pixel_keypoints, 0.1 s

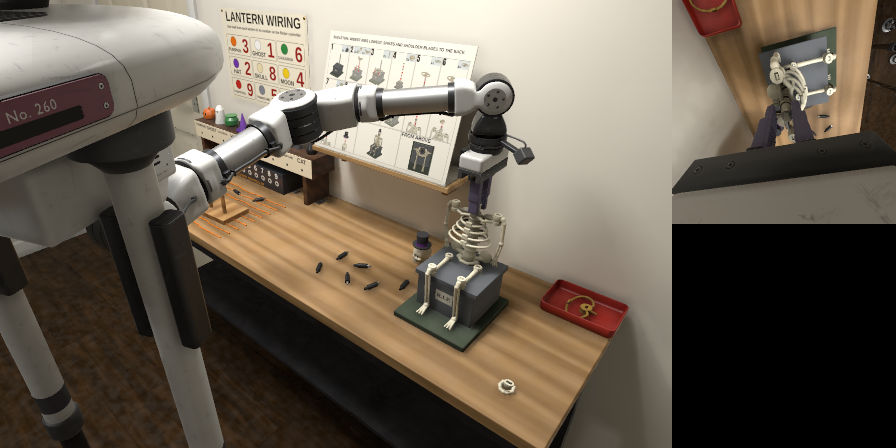R 287 -38 947, 2 87 49, -68 38 -63, 21. Base. Camera 1482, -2 -87 -50

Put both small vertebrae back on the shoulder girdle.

R648387500646465504634477496 B500500500
